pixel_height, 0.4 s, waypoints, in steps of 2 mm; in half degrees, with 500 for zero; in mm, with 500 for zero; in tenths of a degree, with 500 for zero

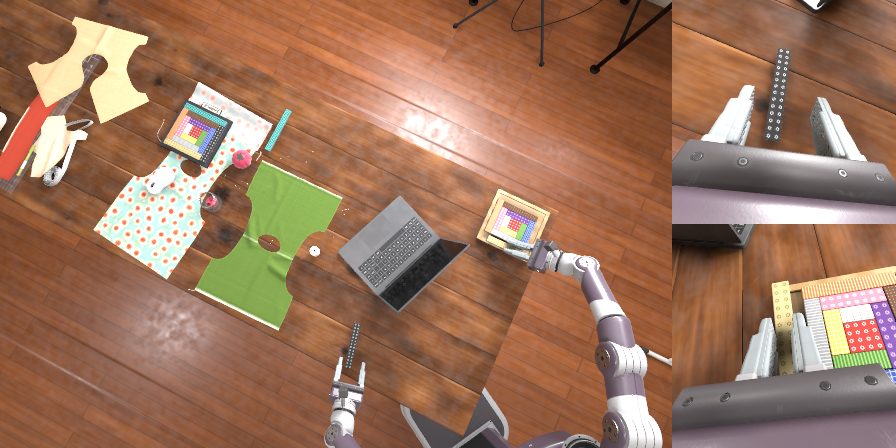R 573 1309 116, -72 60 35, 44 0 90, 20. L 41 1302 -261, 18 63 76, 97 -1 -22, 62. Base. Camera 2226, -1 99 15, 100 1 0

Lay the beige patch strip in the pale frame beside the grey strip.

R508244455500499500480 L351364462500500500500 B500500500
